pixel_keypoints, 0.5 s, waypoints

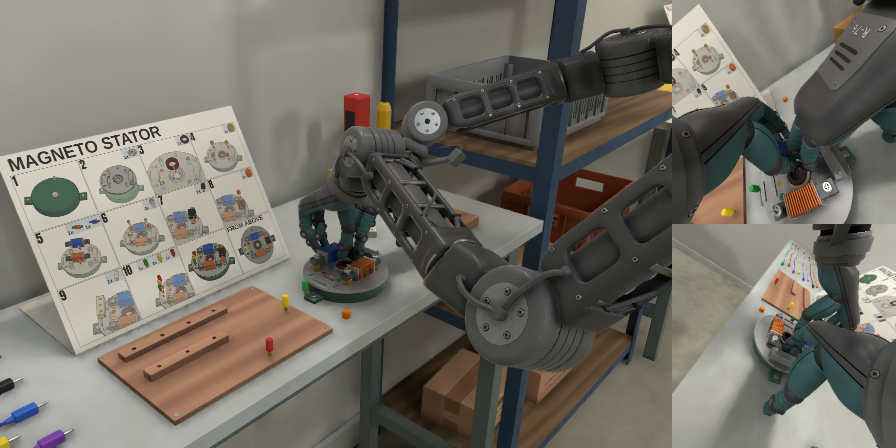R 72 40 1108, -2 91 40, -80 23 -56, 86, tips 15 -4 125, 24 98 125, 7 95 125, -10 40 66. L -8 39 1073, 4 89 46, 73 28 -62, 31, tips 15 -24 124, 24 -70 125, 6 -70 125, -10 -40 66. Base. Camera 529, 1 -91 -41

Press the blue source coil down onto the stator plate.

R545449507567534507517559507t500500500i501500500m498504501r500500500 L492436502504543503485530500t500500500i500500500m500500500r500500499 B500500500
